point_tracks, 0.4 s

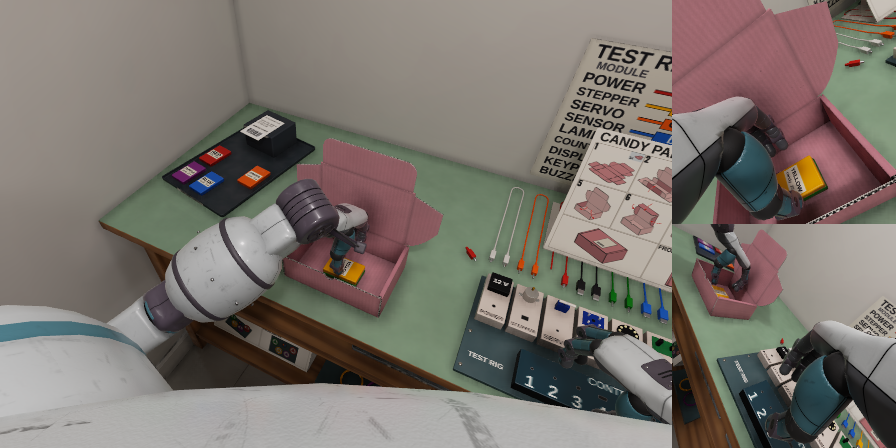R 373 241 595, 1 52 85, -19 -84 51, 60, tips 21 18 153, 30 98 155, 5 98 154. L 25 66 883, 0 69 72, -47 64 -61, 64, tips 22 -16 153, 30 -100 155, 5 -100 155. Base. Camera 1558, 1 -69 -72
0: (637.6, 368.2, 0.493)
1: (600.1, 414.5, 0.575)
2: (572.8, 358.1, 0.616)
3: (0.021, 0.018, 0.153)
4: (0.030, 0.098, 0.155)
5: (0.005, 0.098, 0.154)
10: (348.1, 214.6, 0.796)
11: (337.7, 266.4, 0.857)
12: (354.9, 240.3, 0.908)
13: (0.022, -0.016, 0.153)
14: (0.030, -0.100, 0.155)
15: (0.005, -0.100, 0.155)
base: (0.000, 0.000, 0.000)

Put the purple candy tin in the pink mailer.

0: (637.7, 368.3, 0.493)
1: (600.2, 414.6, 0.575)
2: (572.9, 358.1, 0.616)
3: (0.021, 0.017, 0.153)
10: (327.6, 179.3, 0.765)
11: (321.5, 235.2, 0.827)
12: (334.7, 211.1, 0.877)
13: (0.022, -0.018, 0.153)
14: (0.030, -0.098, 0.154)
15: (0.006, -0.098, 0.155)
